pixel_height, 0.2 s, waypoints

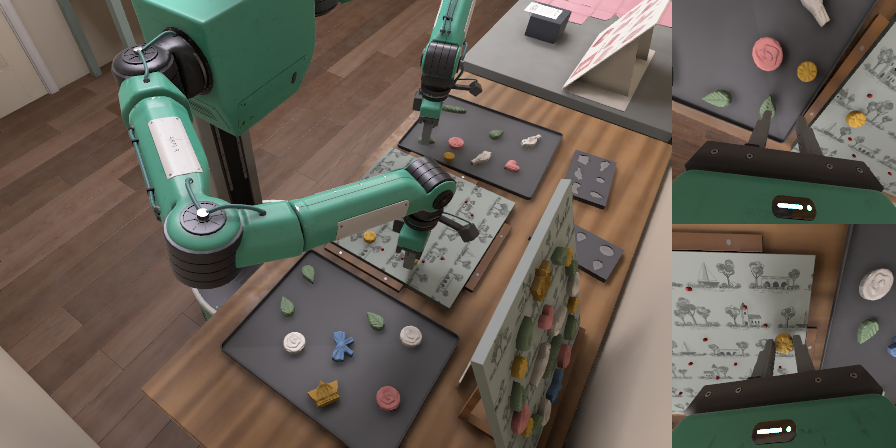R 151 756 532, -1 100 0, -41 -1 -91, 27. L 230 761 916, 0 100 0, -27 0 -96, 37. Base. Camera 810, 0 77 63, 100 0 0

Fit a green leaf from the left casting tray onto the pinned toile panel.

R422251051500499499474 L426129044500502500500 B500500500
